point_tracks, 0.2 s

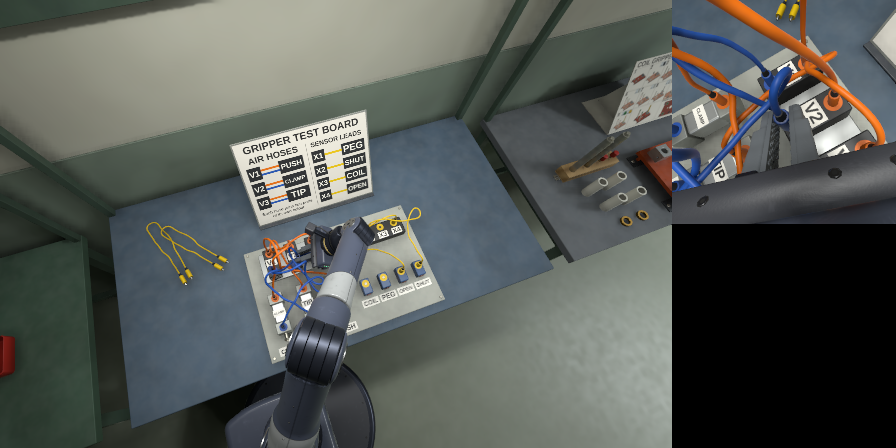R -107 95 980, -73 31 61, -8 -92 38, 13. Base. Camera 1086, 3 -39 -92
0: (327.6, 244.2, 0.906)
1: (298.8, 260.7, 0.973)
2: (298.4, 250.1, 0.986)
base: (0.000, 0.000, 0.000)

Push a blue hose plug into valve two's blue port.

0: (322.7, 245.7, 0.920)
1: (294.7, 259.7, 0.990)
2: (294.5, 253.3, 0.998)
